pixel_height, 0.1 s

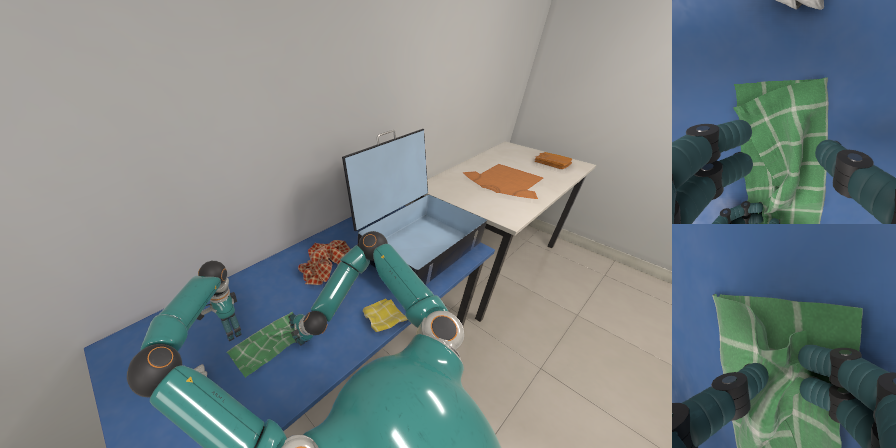R -163 985 764, -38 78 50, 49 62 -61, 18, tips 0 -18 146, 12 17 146, -12 17 147. L -347 838 658, 0 100 1, -59 -1 81, 40, tips 0 29 146, 12 -28 146, -12 -28 147. Base. Camera 1011, -1 56 83, 100 1 0

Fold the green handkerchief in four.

R295330026493500495500t500500500i500500500m500500500 L229327174500500500501t500500500i500500500m500500500 B500500500
